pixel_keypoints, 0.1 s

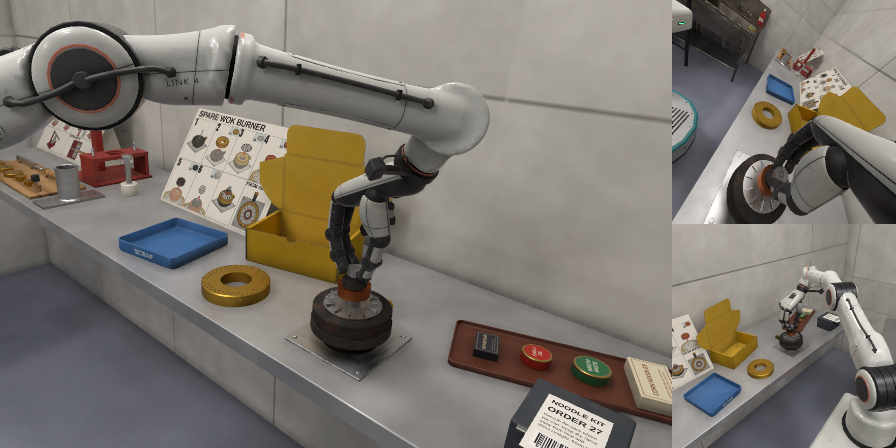R 35 68 784, -6 93 36, -61 -32 73, 20, tips 21 47 176, 34 87 178, 9 88 177, -14 61 80, -31 59 72. Camera 1285, 7 -93 -36

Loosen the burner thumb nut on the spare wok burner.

R526457500525565507514557493t501508498i499496499m500497499r500500500l501500500
